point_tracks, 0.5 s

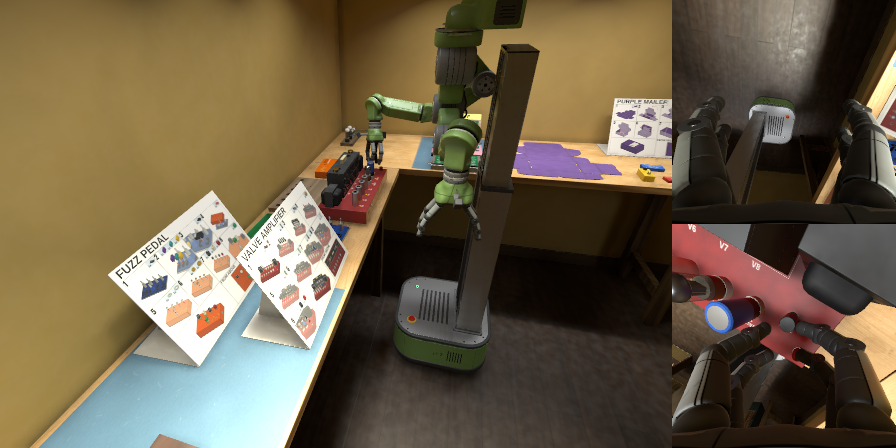R 178 -294 1647, 1 96 29, -20 -29 94, 27, tips 19 -21 146, 18 21 147, -18 21 146, -18 -21 146. L 304 18 951, 4 86 51, -98 -6 18, 126, tips 18 74 147, 18 -74 147, -18 -74 147, -18 74 147. Base. Camera 722, -4 -86 -51
0: (373.7, 133.9, 1.611)
1: (374.5, 160.9, 1.625)
2: (371.6, 159.7, 1.669)
3: (0.019, -0.021, 0.146)
4: (0.018, 0.021, 0.147)
5: (-0.018, 0.021, 0.146)
6: (-0.018, -0.021, 0.146)
10: (452.9, 189.4, 0.889)
11: (419.4, 227.8, 0.964)
12: (475.5, 231.2, 0.938)
13: (0.018, 0.074, 0.147)
14: (0.018, -0.074, 0.147)
15: (-0.018, -0.074, 0.147)
16: (-0.018, 0.074, 0.147)
base: (0.000, 0.000, 0.000)

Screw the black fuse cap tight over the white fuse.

0: (373.1, 137.6, 1.622)
1: (373.9, 164.3, 1.635)
2: (371.0, 163.0, 1.679)
3: (0.019, -0.022, 0.146)
4: (0.018, 0.022, 0.147)
6: (-0.018, -0.020, 0.147)
10: (452.8, 189.8, 0.890)
11: (419.4, 228.2, 0.965)
12: (475.5, 231.6, 0.938)
